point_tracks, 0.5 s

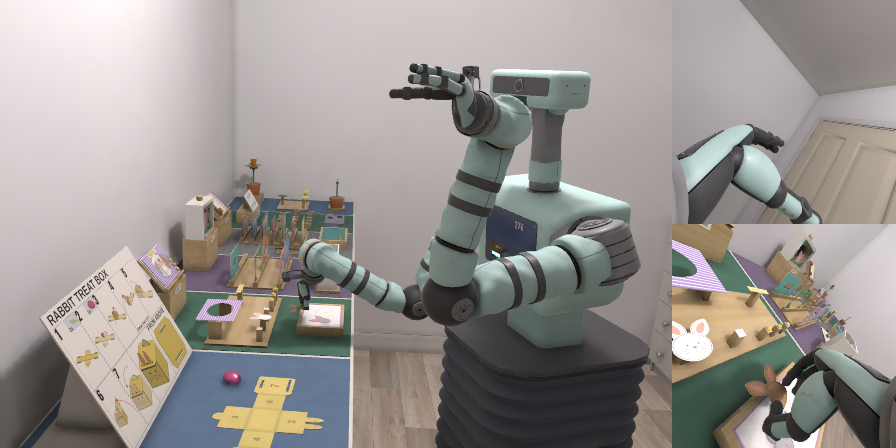R -88 223 1706, -5 96 27, -21 -27 94, 13, tips 14 20 91, 15 55 92, 5 37 61. L 92 -184 836, -98 -9 -16, -17 7 98, 81, tips 13 10 103, 18 -89 104, 3 -89 105. Base. Camera 709, 4 -97 -26
0: (303.9, 263.8, 1.674)
1: (303.3, 308.4, 1.691)
2: (301.4, 303.5, 1.722)
3: (0.014, 0.020, 0.091)
4: (0.015, 0.055, 0.092)
5: (0.005, 0.037, 0.061)
10: (491.2, 94.5, 0.855)
11: (395.2, 93.2, 0.886)
12: (416.4, 71.3, 0.787)
13: (0.013, 0.010, 0.103)
14: (0.018, -0.089, 0.104)
15: (0.003, -0.089, 0.105)
base: (0.000, 0.000, 0.000)

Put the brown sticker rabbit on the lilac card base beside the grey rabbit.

0: (326.2, 262.0, 1.741)
1: (326.8, 304.9, 1.759)
2: (322.3, 300.5, 1.788)
3: (0.014, 0.021, 0.090)
5: (0.005, 0.037, 0.060)
10: (491.4, 94.3, 0.856)
11: (395.5, 93.0, 0.886)
12: (416.7, 71.1, 0.787)
